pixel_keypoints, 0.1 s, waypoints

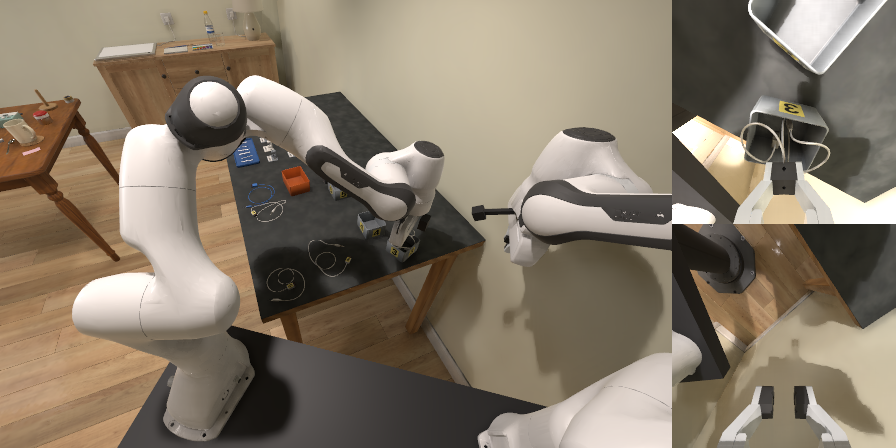R 412 44 663, 0 68 73, 36 -68 64, 17. L 209 22 835, 0 68 73, 53 -62 57, 0. Camera 714, 0 -68 -73

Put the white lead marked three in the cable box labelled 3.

R698471500 L576470512570512506567515515
